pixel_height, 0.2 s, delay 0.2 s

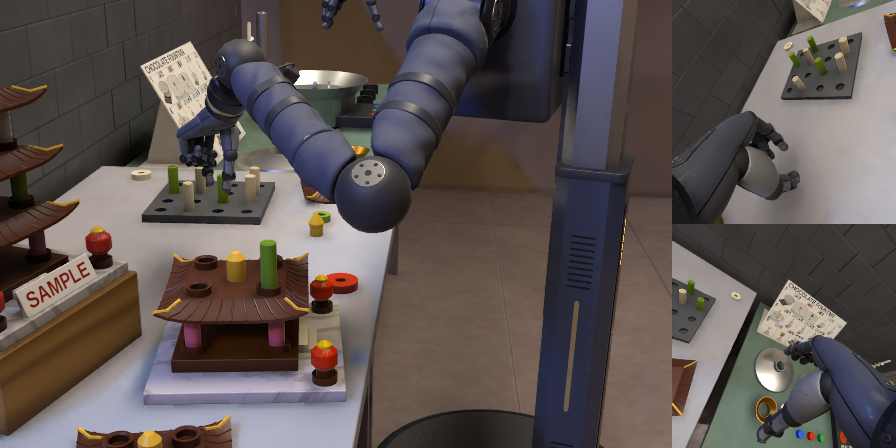R 36 224 1893, 0 100 0, -95 0 32, 96, tips 15 -12 123, 21 106 124, 4 106 125, -13 107 122, -28 104 102. L -187 401 1327, 2 100 -2, 65 -2 -76, 18, tips 15 -24 124, 15 -70 126, 6 -44 74, -10 -41 66, -21 -39 60. Base. Camera 540, 0 34 94, 100 0 0

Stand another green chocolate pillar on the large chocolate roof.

R352024316500500500500 L215168130501504501501t500499500i500500500m500500500r500500499l499500499 B500500500
